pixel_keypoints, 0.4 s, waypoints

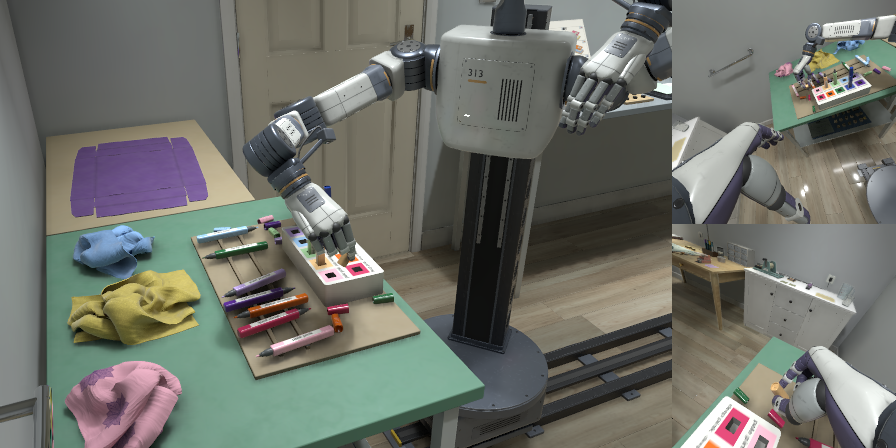R 18 49 1065, 35 77 54, 50 33 -80, 3, tips 15 33 124, 16 60 126, 6 44 68, -10 42 61, -21 40 55. L 434 -192 1035, 0 78 63, 79 -38 47, 96, tips 15 12 123, 21 -106 124, 4 -106 125, -13 -107 122, -28 -104 102. Base. Camera 1456, 0 -89 -45

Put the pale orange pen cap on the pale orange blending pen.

R453438516493496517497501521t501505499i501496499m500500500r500500500l501500500 L769232500 B500500500
